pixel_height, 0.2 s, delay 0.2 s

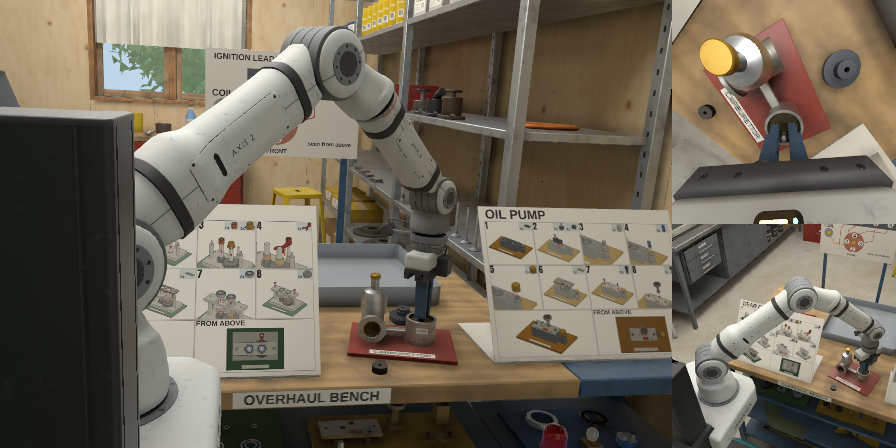R 186 404 1090, 0 100 -1, 46 1 89, 12. Base. Camera 476, 1 22 98, 100 -5 0

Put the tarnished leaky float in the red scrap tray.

R424280132500500500497 B500500500
